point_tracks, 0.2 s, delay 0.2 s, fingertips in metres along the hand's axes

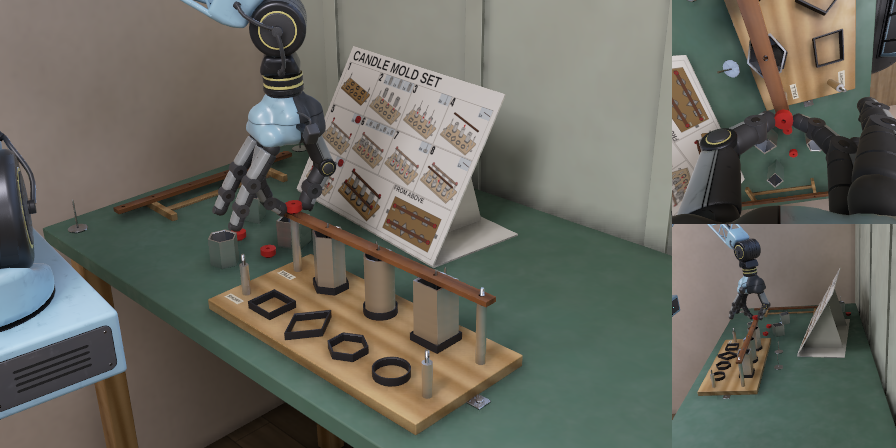R -68 -38 1438, 5 90 43, -92 22 -34, 19, tips 0 -23 176, 30 103 173, 0 20 177, -30 108 170. Base. Camera 719, -5 -90 -43
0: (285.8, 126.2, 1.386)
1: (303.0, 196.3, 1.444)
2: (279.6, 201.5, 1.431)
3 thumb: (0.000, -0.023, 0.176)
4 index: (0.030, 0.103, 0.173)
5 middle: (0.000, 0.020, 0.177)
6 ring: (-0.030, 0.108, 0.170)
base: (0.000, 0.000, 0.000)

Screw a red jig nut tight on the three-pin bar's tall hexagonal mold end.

0: (284.8, 126.6, 1.385)
1: (297.7, 198.4, 1.439)
2: (282.8, 199.8, 1.436)
3 thumb: (0.000, -0.001, 0.167)
4 index: (0.030, 0.098, 0.175)
5 middle: (0.000, -0.010, 0.164)
6 ring: (-0.030, 0.103, 0.173)
